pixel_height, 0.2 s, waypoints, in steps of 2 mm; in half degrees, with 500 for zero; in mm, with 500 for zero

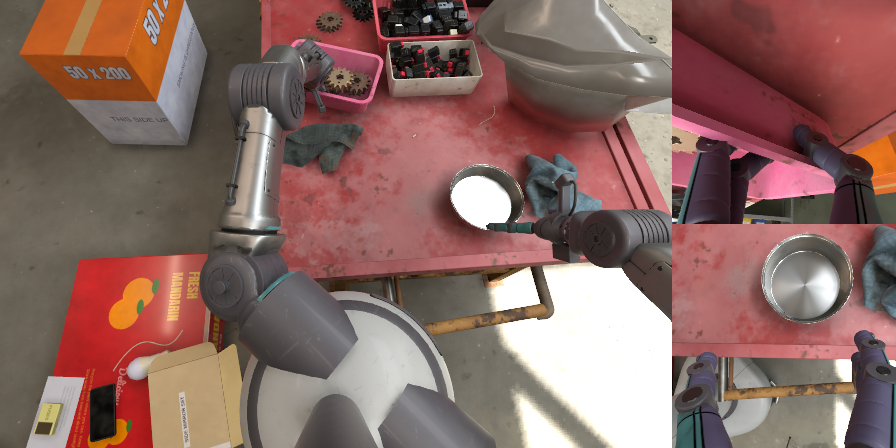R 287 487 197, -8 88 46, 99 0 16, 83, tips 0 -50 96, 8 49 97, -8 49 97. L -63 636 580, -12 90 42, -95 2 -32, 6, tips 0 11 96, 8 -14 98, -8 3 93. Camera 1227, 0 93 37, 100 0 0

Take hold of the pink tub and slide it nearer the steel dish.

R523220370500500500500 L307092295500504500494t500482490i500524489m500506496
